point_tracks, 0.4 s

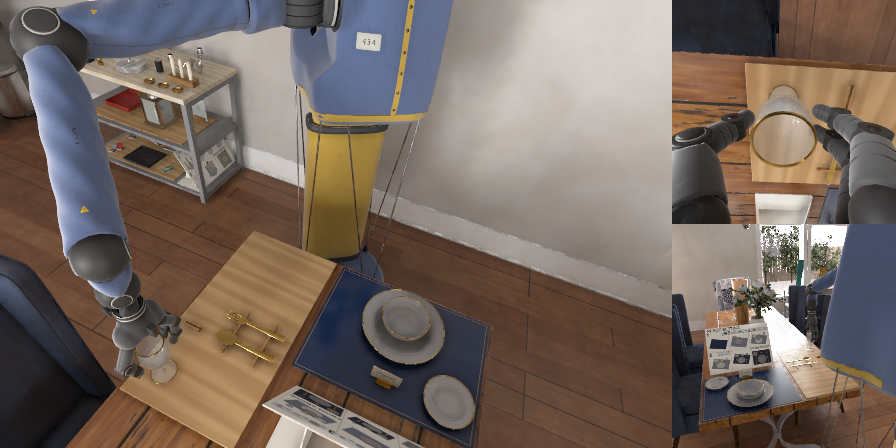R -435 306 882, -9 70 70, 39 -62 67, 74, tips 0 -50 177, 15 46 178, -15 46 178. Camera 1758, 10 -70 -70
0: (138.8, 325.4, 0.797)
1: (138.0, 368.5, 0.850)
2: (166.8, 334.6, 0.914)
3: (0.000, -0.050, 0.177)
4: (0.015, 0.046, 0.178)
5: (-0.015, 0.046, 0.178)

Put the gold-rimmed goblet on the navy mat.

0: (138.7, 325.3, 0.797)
1: (140.7, 365.3, 0.856)
2: (164.4, 337.3, 0.908)
3: (0.000, -0.042, 0.177)
4: (0.015, 0.038, 0.178)
5: (-0.015, 0.038, 0.178)
